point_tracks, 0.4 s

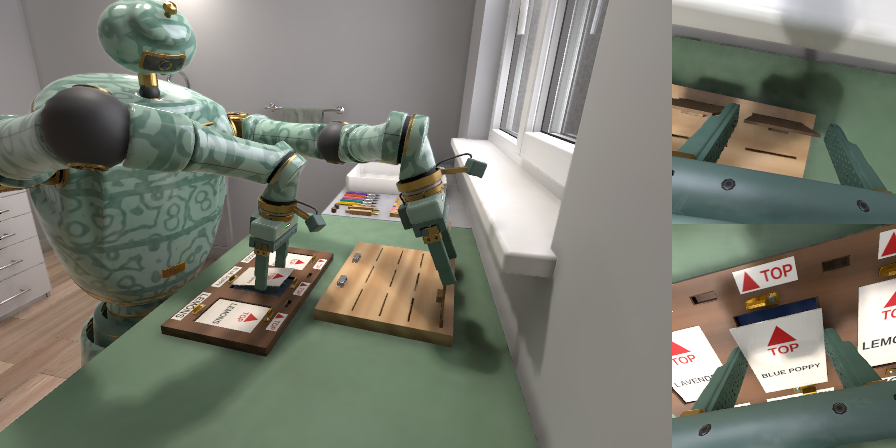R -126 95 728, -15 92 36, -28 31 -91, 75. L 180 63 605, 37 91 20, -30 32 -90, 85. Base. Camera 377, 2 -94 -34
0: (275.6, 214.5, 0.684)
1: (280.1, 262.2, 0.771)
2: (258.7, 283.4, 0.685)
10: (423.2, 193.6, 0.581)
11: (446.2, 277.1, 0.558)
12: (448.0, 250.0, 0.653)
base: (0.000, 0.000, 0.000)

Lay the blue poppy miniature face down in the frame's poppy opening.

0: (275.5, 218.9, 0.688)
1: (281.6, 264.3, 0.781)
2: (256.9, 289.4, 0.682)
10: (422.3, 200.7, 0.586)
11: (445.4, 281.8, 0.567)
12: (447.1, 258.0, 0.651)
